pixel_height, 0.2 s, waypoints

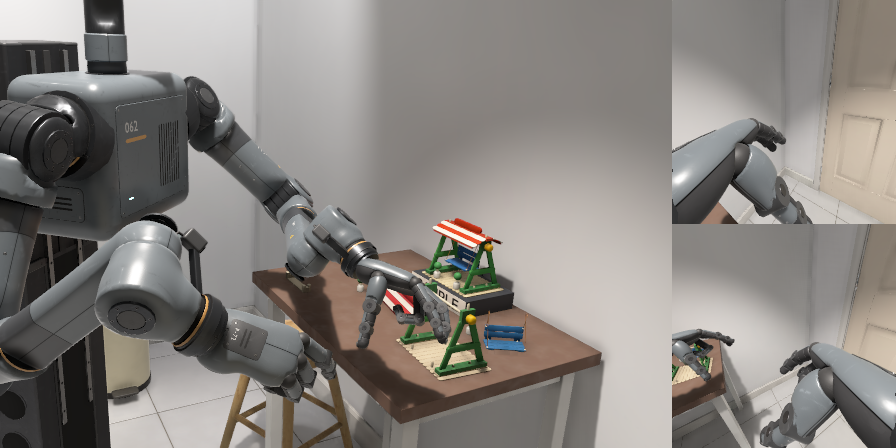R -36 387 664, 21 77 61, 95 0 -32, 50, tips 17 1 124, 28 92 125, 6 44 75, -13 40 67. L 118 426 848, 7 74 -67, -95 24 17, 96, tips 17 12 122, 29 -104 124, 6 -106 125, -13 -40 66. Base. Camera 579, 1 29 96, 100 -5 0

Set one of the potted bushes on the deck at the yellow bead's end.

R288371192500499499499t500500499i500501500m500500500r500500500 L406331152500500500483t500489501i499515501m500511500r500500499 B500500500
